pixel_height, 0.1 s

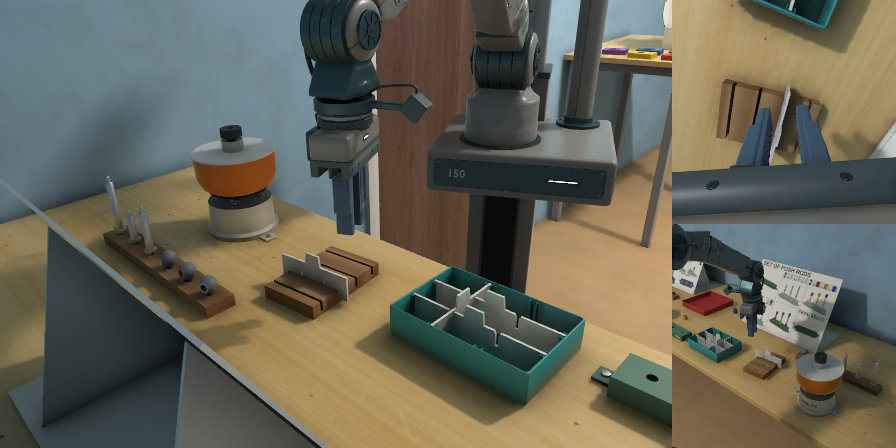R 2 287 618, 0 100 -1, -36 -1 -93, 21. Camera 410, -2 43 90, 100 5 0

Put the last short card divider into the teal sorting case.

R331217121500519500500
